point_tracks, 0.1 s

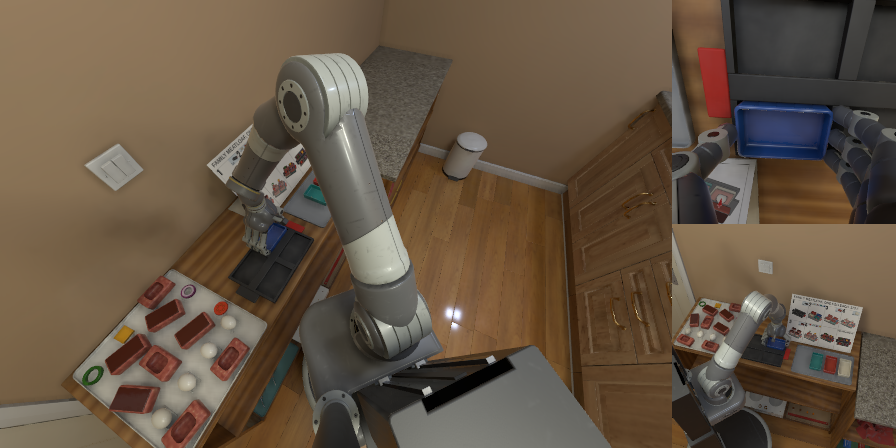R -247 38 869, 0 54 84, -44 76 -49, 107, tips 0 -67 176, 30 63 178, 0 63 178, -30 63 178. Base. Camera 789, 0 -55 -84
0: (260.7, 214.8, 0.768)
1: (278.7, 220.3, 0.900)
2: (259.2, 246.7, 0.838)
3: (0.000, -0.067, 0.176)
4: (0.030, 0.063, 0.178)
5: (0.000, 0.063, 0.178)
6: (-0.030, 0.063, 0.178)
base: (0.000, 0.000, 0.000)

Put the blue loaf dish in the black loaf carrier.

0: (260.7, 214.8, 0.769)
1: (277.6, 221.8, 0.897)
2: (260.3, 245.0, 0.842)
3: (0.000, -0.056, 0.177)
4: (0.030, 0.058, 0.179)
5: (0.000, 0.058, 0.179)
6: (-0.030, 0.057, 0.179)
